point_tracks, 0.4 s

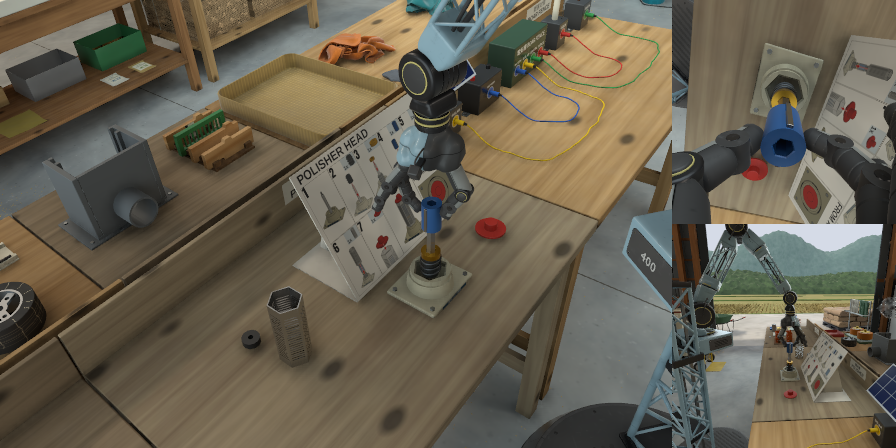R 181 -36 1113, 10 76 64, -88 -24 41, 34, tips 0 -30 175, 30 98 176, 0 27 178, -30 95 176. Base. Camera 927, -9 -76 -64
0: (430.8, 151.1, 1.037)
1: (443.8, 207.4, 1.102)
2: (417.0, 201.1, 1.125)
3: (0.000, -0.030, 0.175)
4: (0.030, 0.098, 0.176)
5: (0.000, 0.027, 0.178)
6: (-0.030, 0.095, 0.176)
base: (0.000, 0.000, 0.000)

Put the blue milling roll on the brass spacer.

0: (430.8, 166.6, 1.058)
1: (439.8, 220.0, 1.127)
2: (420.7, 215.3, 1.143)
3: (0.000, -0.007, 0.167)
5: (0.000, -0.008, 0.162)
